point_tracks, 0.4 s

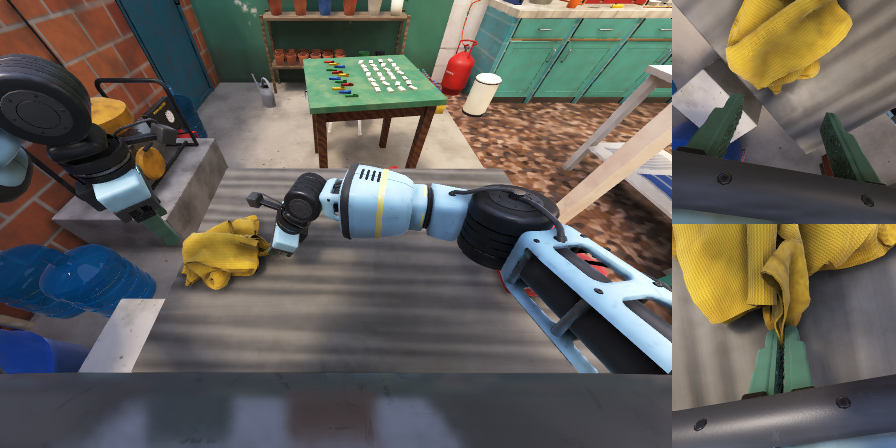R -157 60 559, -50 53 68, -1 -79 61, 4. L -306 0 398, 0 61 79, 65 60 -47, 70. Base. Head 0 52. Camera 507, 0 -61 -79
0: (289.5, 221.4, 0.477)
1: (271.4, 251.3, 0.552)
2: (272.9, 243.1, 0.566)
10: (109.0, 168.2, 0.303)
11: (170.9, 238.8, 0.377)
12: (155.8, 208.3, 0.419)
base: (0.000, 0.000, 0.000)
head: (0.001, 0.909)

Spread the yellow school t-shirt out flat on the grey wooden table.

0: (320.4, 204.1, 0.434)
1: (295.8, 239.6, 0.508)
2: (296.9, 230.2, 0.524)
10: (108.8, 167.9, 0.303)
11: (170.8, 238.6, 0.376)
12: (155.7, 208.1, 0.419)
